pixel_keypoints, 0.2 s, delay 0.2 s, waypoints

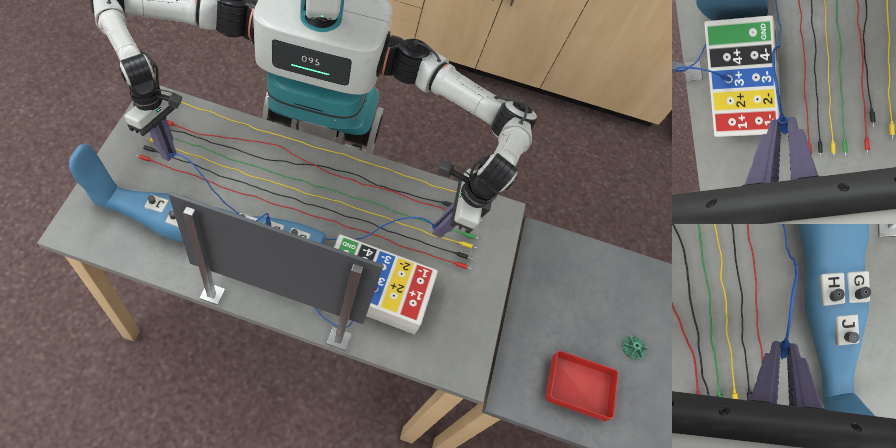R -434 -184 1563, 6 63 77, -53 68 -51, 11. L 243 10 1409, -29 43 86, 26 -82 50, 11. Base. Camera 1449, 8 -48 -87

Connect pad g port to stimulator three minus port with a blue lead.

R311362481338417468332424472 L611507524578525514576535518 B500500500
